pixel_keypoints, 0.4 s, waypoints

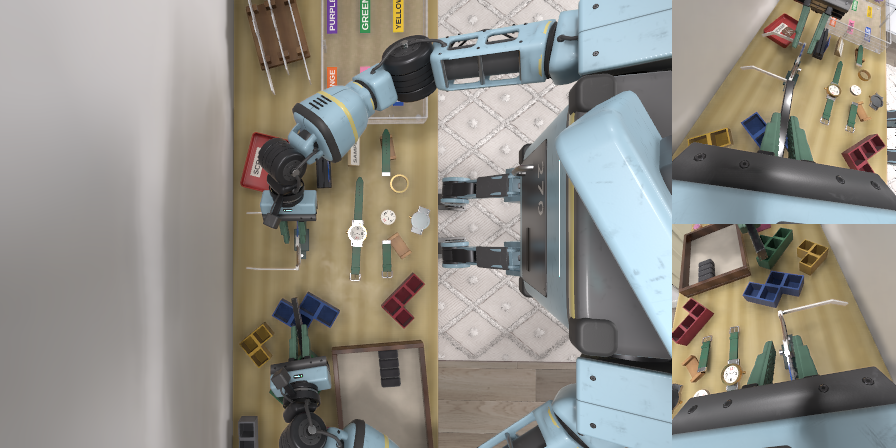R -93 30 868, 3 70 71, -100 0 5, 26. L -78 232 823, -10 -69 71, 98 -18 -4, 12. Base. Camera 1810, -4 -1 -100

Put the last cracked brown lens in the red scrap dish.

R454489525469545520450545520 L465743501467659501459661501 B500500500
